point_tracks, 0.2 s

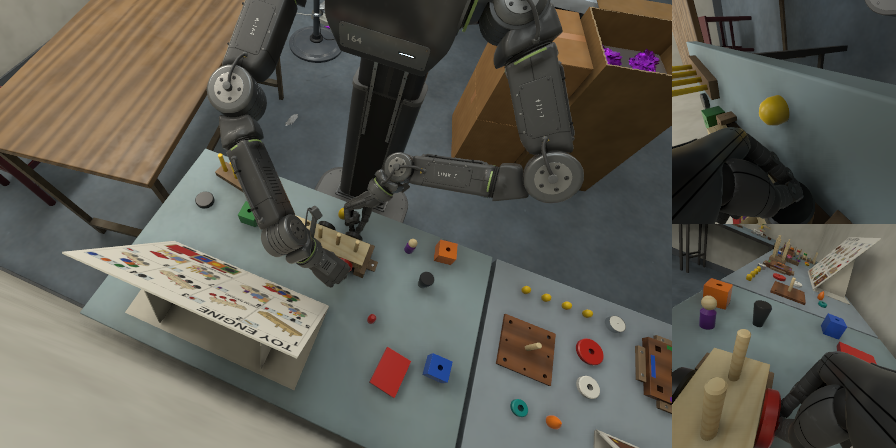R 10 105 807, 15 21 97, 79 56 -25, 0, tips 9 37 103, 14 45 106, 6 38 54, -8 36 48, -18 35 43. L 49 25 858, -12 98 17, 89 18 -42, 0, tips 18 -40 104, 18 -47 106, 6 -38 53, -8 -36 47, -18 -35 43. Base. Camera 801, 6 -46 -89
0: (331.1, 261.8, 0.691)
1: (335.9, 264.4, 0.810)
2: (342.6, 269.3, 0.805)
3: (0.009, 0.037, 0.103)
4: (0.014, 0.045, 0.106)
5: (0.006, 0.038, 0.054)
6: (-0.008, 0.036, 0.048)
7: (-0.018, 0.035, 0.043)
10: (360.8, 185.5, 0.838)
11: (358.1, 233.4, 0.854)
12: (350.9, 231.9, 0.863)
13: (0.018, -0.040, 0.104)
14: (0.018, -0.047, 0.106)
15: (0.006, -0.038, 0.053)
16: (-0.008, -0.036, 0.047)
17: (-0.018, -0.035, 0.043)
base: (0.000, 0.000, 0.000)

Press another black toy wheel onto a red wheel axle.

0: (331.9, 262.7, 0.694)
1: (336.6, 264.3, 0.813)
2: (343.4, 269.3, 0.808)
3: (0.013, 0.046, 0.100)
4: (0.017, 0.029, 0.100)
5: (0.006, 0.037, 0.056)
6: (-0.008, 0.035, 0.049)
7: (-0.018, 0.034, 0.045)
10: (360.6, 186.5, 0.837)
11: (358.2, 234.6, 0.851)
12: (350.8, 233.1, 0.859)
13: (0.015, -0.050, 0.099)
14: (0.016, -0.032, 0.100)
16: (-0.008, -0.036, 0.048)
